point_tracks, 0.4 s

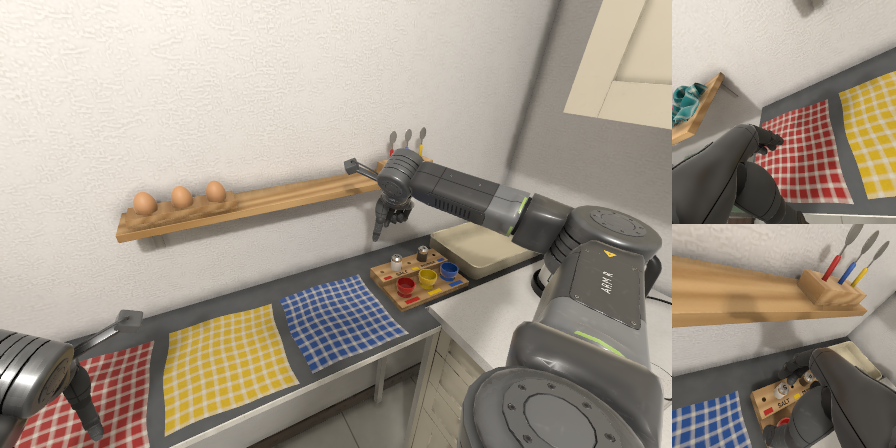R 110 11 752, -19 81 56, 38 -47 80, 60, tips 15 9 125, 24 84 126, 6 85 126, -10 40 66, -22 39 60. L -383 274 460, 0 87 50, 75 33 -57, 96, tips 15 12 123, 21 -106 124, 4 -106 125, -13 -107 122, -28 -104 102. Base. Head -49 30. Camera 602, 0 -87 -50
0: (393.3, 185.0, 0.685)
1: (374.7, 235.4, 0.720)
2: (383.2, 219.9, 0.784)
3: (0.015, 0.009, 0.125)
4: (0.024, 0.084, 0.126)
5: (0.006, 0.085, 0.126)
6: (-0.010, 0.040, 0.066)
7: (-0.022, 0.039, 0.060)
10: (46.0, 350.8, 0.401)
11: (94.8, 430.1, 0.427)
12: (73.6, 379.1, 0.493)
13: (0.015, 0.012, 0.123)
14: (0.021, -0.106, 0.124)
15: (0.004, -0.106, 0.125)
16: (-0.013, -0.107, 0.122)
17: (-0.028, -0.104, 0.102)
base: (0.000, 0.000, 0.000)
head: (-0.851, 0.519)

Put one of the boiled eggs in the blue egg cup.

0: (367.9, 165.5, 0.624)
1: (347.3, 221.3, 0.658)
2: (358.0, 205.7, 0.723)
4: (0.023, 0.084, 0.126)
7: (-0.021, 0.039, 0.060)
10: (46.0, 350.8, 0.401)
11: (94.9, 430.0, 0.427)
12: (73.7, 378.9, 0.494)
